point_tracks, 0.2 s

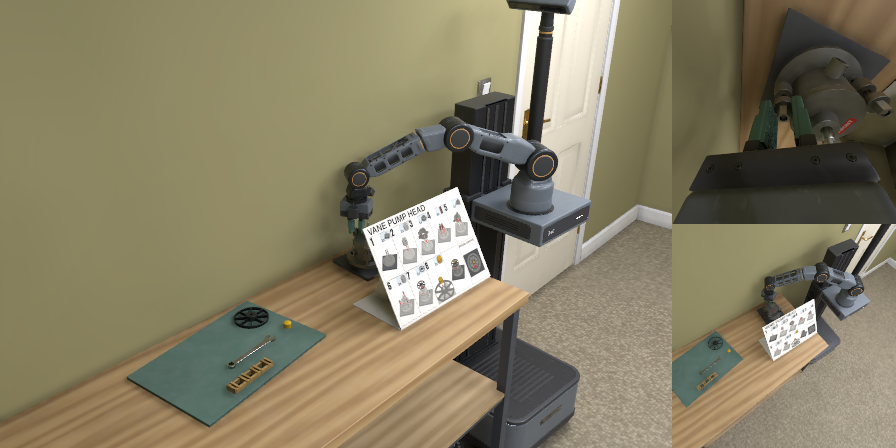R 67 15 2237, 1 90 44, 95 12 -28, 21. Base. Camera 1097, -2 -90 -43
0: (355.5, 194.1, 2.184)
1: (349.5, 226.9, 2.243)
2: (361.6, 228.5, 2.231)
base: (0.000, 0.000, 0.000)

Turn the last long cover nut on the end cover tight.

0: (355.5, 193.8, 2.184)
1: (352.6, 227.1, 2.239)
2: (358.5, 227.8, 2.234)
